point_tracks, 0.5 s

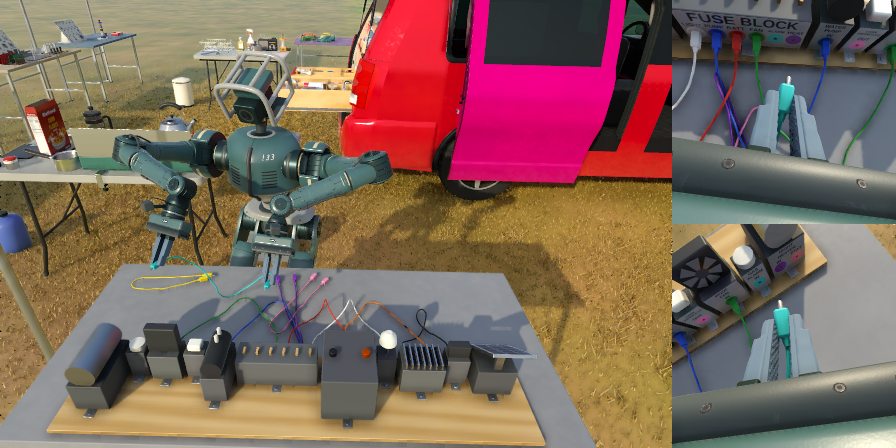R -482 99 1102, -27 96 -12, -92 -22 31, 12. L -184 154 1116, -14 98 -15, -98 -12 16, 12. Base. Camera 894, 2 -85 -52
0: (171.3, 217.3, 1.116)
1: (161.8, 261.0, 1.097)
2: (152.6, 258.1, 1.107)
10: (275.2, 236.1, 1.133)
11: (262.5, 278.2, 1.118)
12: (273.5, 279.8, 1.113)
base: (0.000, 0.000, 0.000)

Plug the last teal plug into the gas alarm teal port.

0: (161.4, 259.5, 1.120)
1: (157.6, 304.0, 1.099)
2: (150.4, 303.3, 1.101)
10: (270.1, 268.7, 1.124)
11: (262.9, 312.8, 1.104)
12: (270.2, 313.2, 1.103)
